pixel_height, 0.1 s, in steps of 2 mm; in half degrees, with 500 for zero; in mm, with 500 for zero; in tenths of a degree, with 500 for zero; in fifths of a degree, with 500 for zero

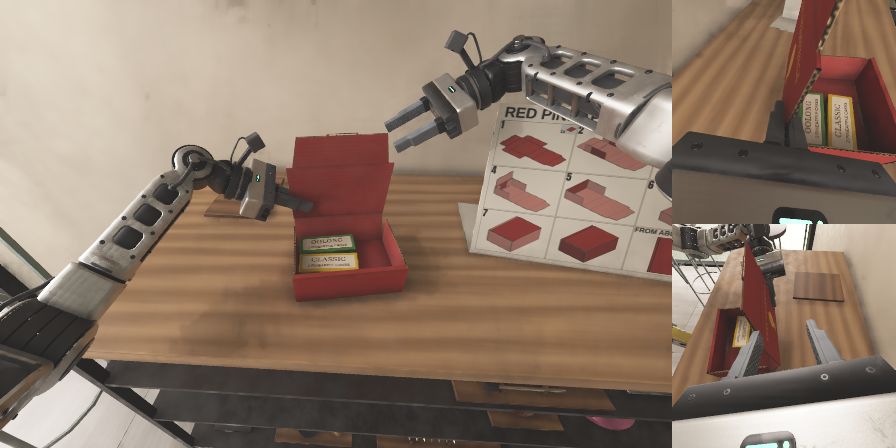R 111 176 478, -85 53 0, -12 -20 97, 56. L -62 306 442, 85 49 20, 11 21 -97, 2. Base. Head 0 39. Camera 1265, 0 63 78, 100 0 0

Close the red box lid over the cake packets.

R391130546501501500500 L305203479500500500498 B500500500 E500500
